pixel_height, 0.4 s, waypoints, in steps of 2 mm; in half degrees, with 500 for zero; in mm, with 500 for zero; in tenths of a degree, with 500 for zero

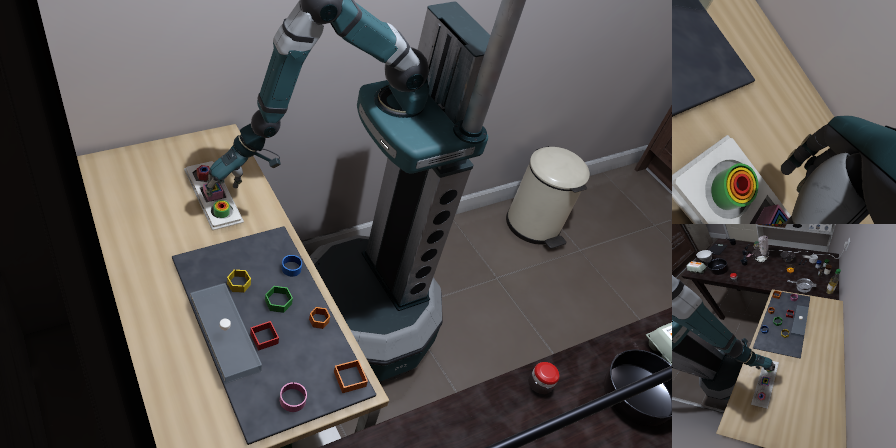R -145 1407 1390, -8 99 13, -85 0 -53, 40, tips 15 9 124, 15 84 125, 7 43 74. Base. Camera 2287, 9 73 67, 99 -12 0

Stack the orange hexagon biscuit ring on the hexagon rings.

R252223441500463501499t500500500i500500500m500500500 B500500500
